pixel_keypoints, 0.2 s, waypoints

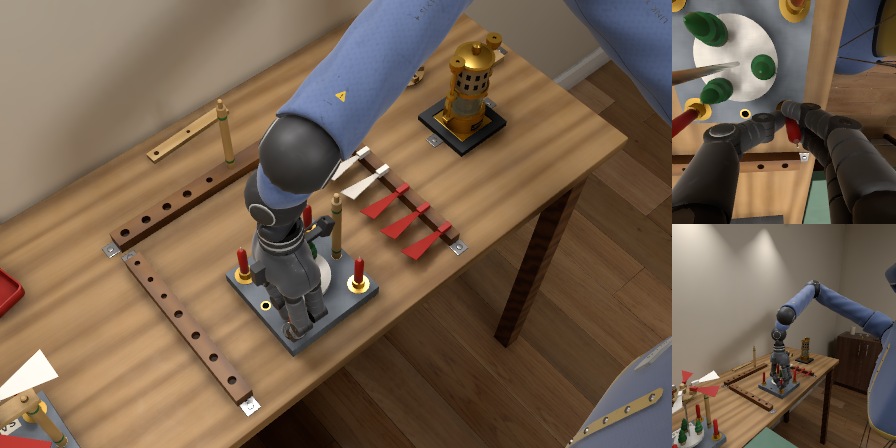R -66 131 1179, 2 63 78, 63 60 -50, 0, tips 0 -9 176, 15 6 177, -15 14 178. Base. Camera 1972, 0 -55 -84

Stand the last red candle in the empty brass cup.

R448560500446620504462646496t500483501i500515501m500511500
